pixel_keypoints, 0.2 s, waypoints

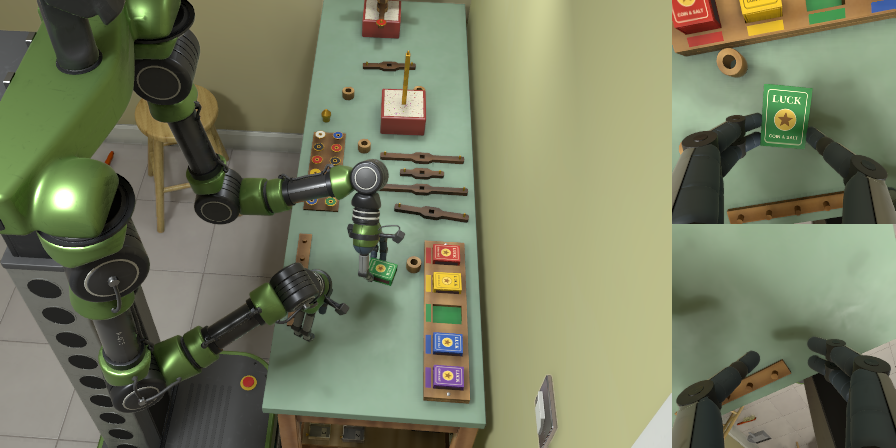R -48 213 1672, -1 63 78, -49 68 -55, 52, tips 0 -36 145, 12 34 146, -12 34 147. L 88 98 1759, 17 66 73, -34 73 -59, 43, tips 0 30 145, 12 -30 146, -12 -30 146. Base. Camera 2259, 0 -63 -77

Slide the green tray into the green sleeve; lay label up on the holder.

R475599499485626499468662499t500500500i500500500m500500500 L556536484561597487566572483t500490498i500508498m500508498 B500500500
